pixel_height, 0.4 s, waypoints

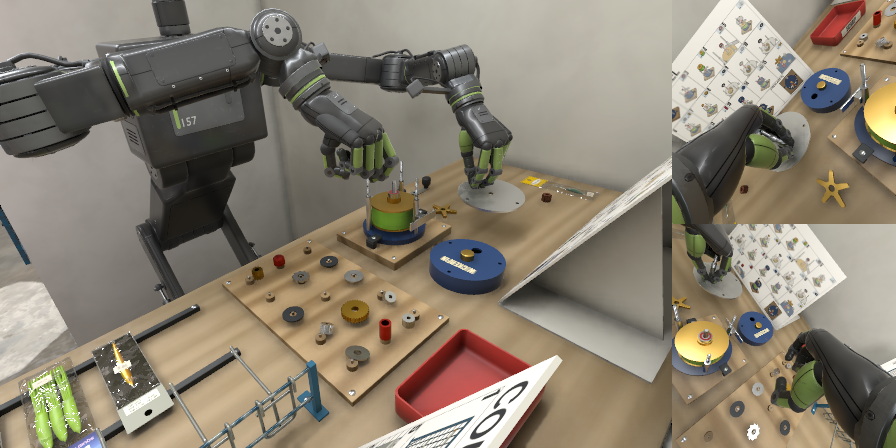R 19 234 534, 1 100 1, 92 0 -40, 16, tips 17 25 106, 17 69 108, 6 43 74, -10 40 66, -21 39 59. L 248 310 689, 0 100 -1, -41 2 91, 0, tips 15 -40 124, 24 -53 125, 6 -57 126, -10 -43 56, -22 -42 51. Base. Camera 408, -3 49 87, 100 7 0

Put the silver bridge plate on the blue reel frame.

Rt500500500i501500500m500500500r500500499l500500500 L438143176496504499500t499493498i499502499m500507497r500500500l500500500 B500500500
